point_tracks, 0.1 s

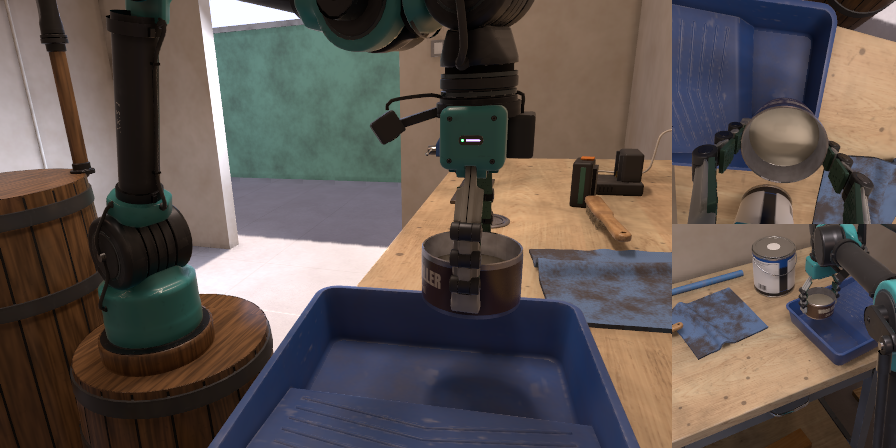R 131 49 467, 6 95 31, 37 -31 88, 89. Camera 306, -6 -95 -30
0: (475.4, 149.9, 0.430)
1: (463.8, 299.5, 0.420)
2: (477.9, 253.4, 0.515)

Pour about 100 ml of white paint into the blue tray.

0: (478.8, 156.0, 0.410)
1: (467.9, 309.8, 0.404)
2: (480.3, 266.1, 0.488)
